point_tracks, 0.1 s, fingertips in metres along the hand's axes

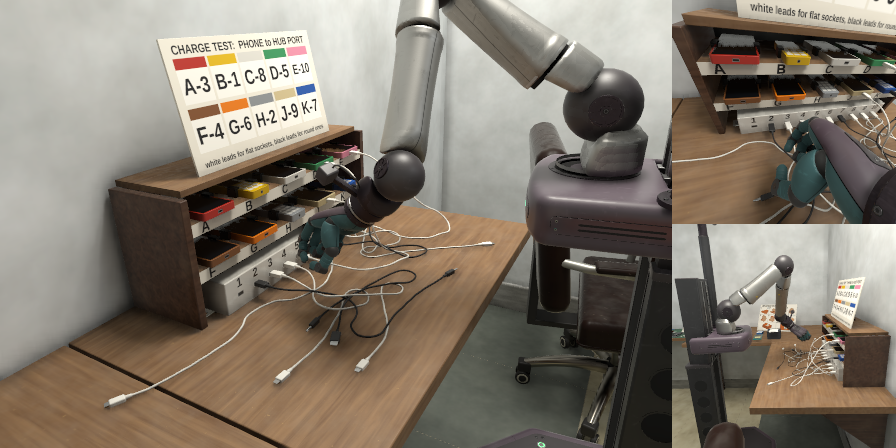R -49 76 861, -39 91 13, -45 -32 84, 11, tips 17 28 106, 17 65 108, 7 44 74, -10 41 66, -22 39 59. Base. Camera 479, -5 -93 -37
0: (333.8, 203.7, 0.845)
1: (310.1, 270.8, 0.848)
2: (302.9, 263.8, 0.874)
3 thumb: (0.017, 0.028, 0.106)
4 index: (0.017, 0.065, 0.108)
5 middle: (0.007, 0.044, 0.074)
6 ring: (-0.010, 0.041, 0.066)
7 little: (-0.022, 0.039, 0.059)
base: (0.000, 0.000, 0.000)

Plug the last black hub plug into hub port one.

0: (341.9, 202.3, 0.842)
1: (329.1, 273.2, 0.830)
2: (315.3, 268.2, 0.850)
7 little: (-0.021, 0.039, 0.060)
